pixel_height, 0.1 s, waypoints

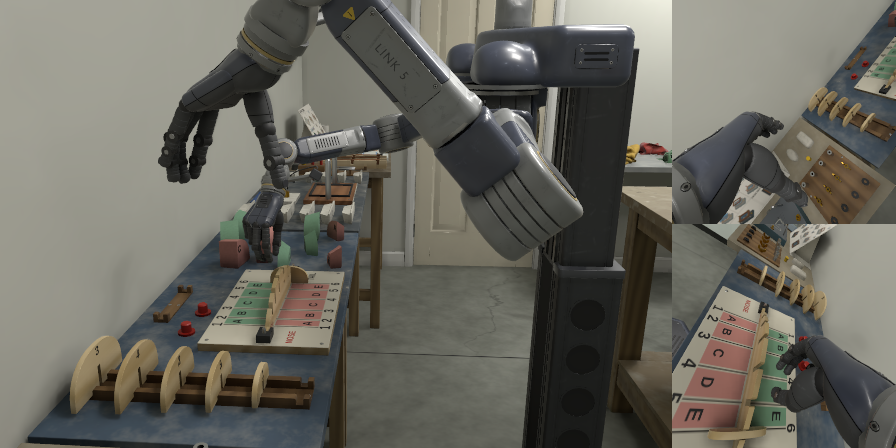R -153 452 1339, 5 100 2, -41 4 -91, 26, tips 15 26 125, 24 68 125, 6 67 125, -10 40 66, -21 40 58. L -115 132 668, 0 100 0, 91 0 -42, 96, tips 15 12 123, 21 -106 124, 4 -106 125, -13 -107 122, -28 -104 102. Base. Camera 553, 0 27 96, 100 1 0

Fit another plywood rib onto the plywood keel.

R261266101500533501499t500499500i500500500m500500500r500500500l500499501 L231173421 B500500500
